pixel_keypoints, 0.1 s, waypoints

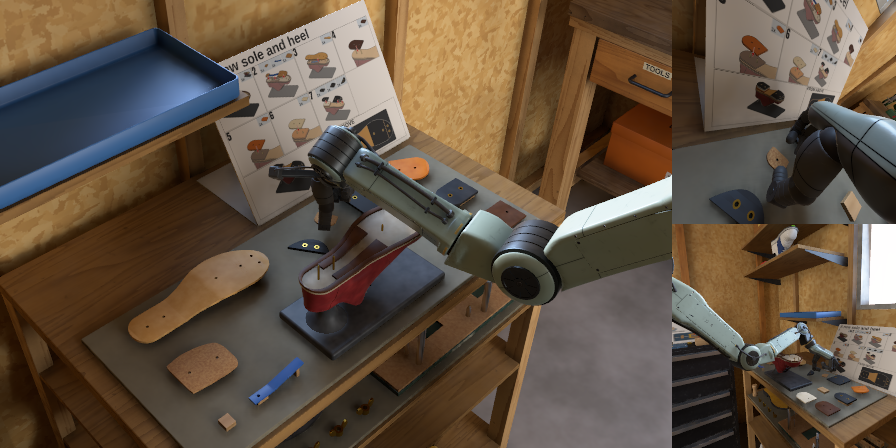R -17 -22 1516, -4 74 67, 8 -67 74, 27, tips 22 24 129, 22 88 131, 8 52 90, -13 48 80. Camera 1808, 1 -75 -66

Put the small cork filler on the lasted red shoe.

R492403500492492500488467500t500500500i500500500m500500500r500500498
